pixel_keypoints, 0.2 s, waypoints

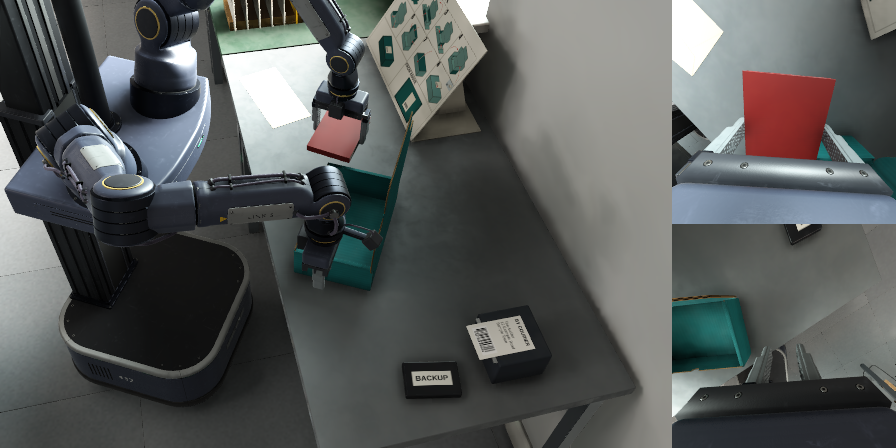R -25 91 1335, -5 63 78, -28 74 -62, 34. L 8 -218 1696, -5 63 78, 93 31 -19, 104. Base. Camera 2037, 4 -63 -78

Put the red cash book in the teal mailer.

R488512500 L508322475528392477482371476 B500500500
